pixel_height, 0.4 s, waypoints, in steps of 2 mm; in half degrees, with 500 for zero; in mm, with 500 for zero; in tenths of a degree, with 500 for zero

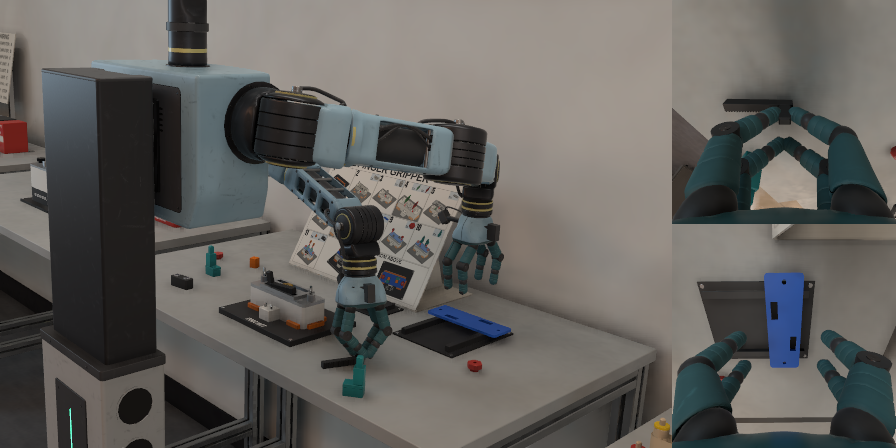R 284 499 1554, 0 100 0, 74 0 68, 77, tips 18 -47 131, 19 47 131, -19 47 131, -19 -47 131. L 66 570 1354, 7 99 -16, 93 0 36, 5, tips 19 12 130, 19 -10 130, -19 -4 128, -19 5 128. Base. Camera 1422, 1 25 97, 100 -4 0

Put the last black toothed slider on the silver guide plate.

R470279462500500500501t500500500i500500500m500500500r500500500 L358321450497509501495t500480490i500531480m500524484r500475484 B500500500
